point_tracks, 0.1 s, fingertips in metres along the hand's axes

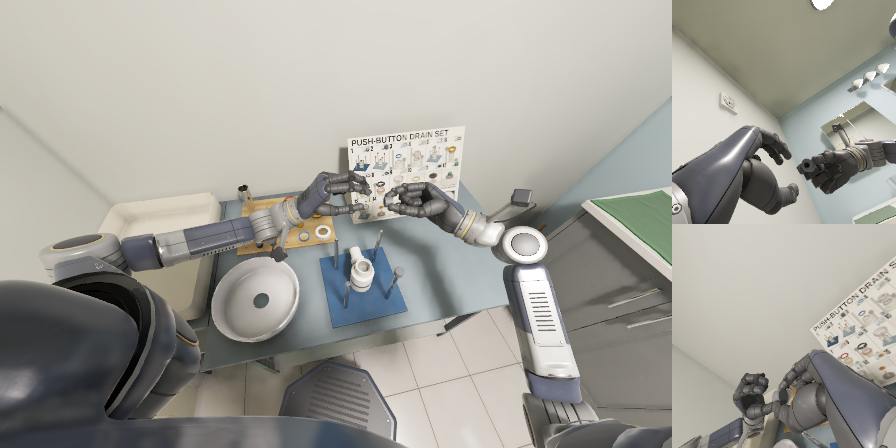R 118 -47 466, -100 6 0, -4 -80 60, 6, tips 14 32 123, 16 62 124, 7 45 63, -10 43 56, -22 42 51. L 53 -56 480, 98 2 20, -16 66 74, 34, tips 15 -22 124, 24 -71 126, 6 -72 126, -10 -40 66, -22 -39 59. Base. Head 13 52. Camera 665, 0 -62 -79
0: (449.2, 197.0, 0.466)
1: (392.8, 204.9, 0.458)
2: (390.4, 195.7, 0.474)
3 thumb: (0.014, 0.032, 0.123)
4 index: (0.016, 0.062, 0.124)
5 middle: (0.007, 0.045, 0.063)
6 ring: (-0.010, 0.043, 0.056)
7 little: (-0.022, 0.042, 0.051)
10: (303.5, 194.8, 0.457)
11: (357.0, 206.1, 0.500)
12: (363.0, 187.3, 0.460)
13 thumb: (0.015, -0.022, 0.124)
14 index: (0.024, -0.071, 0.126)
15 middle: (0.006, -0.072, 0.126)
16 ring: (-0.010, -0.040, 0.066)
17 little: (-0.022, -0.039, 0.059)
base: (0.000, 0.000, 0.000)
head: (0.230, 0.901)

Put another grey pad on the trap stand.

0: (448.3, 186.9, 0.463)
1: (392.0, 205.5, 0.473)
2: (389.4, 198.2, 0.484)
3 thumb: (0.018, 0.056, 0.114)
4 index: (0.020, 0.038, 0.114)
6 ring: (-0.010, 0.043, 0.055)
10: (295.0, 185.5, 0.452)
11: (342.8, 202.9, 0.519)
12: (352.2, 184.0, 0.486)
17 little: (-0.021, -0.039, 0.059)
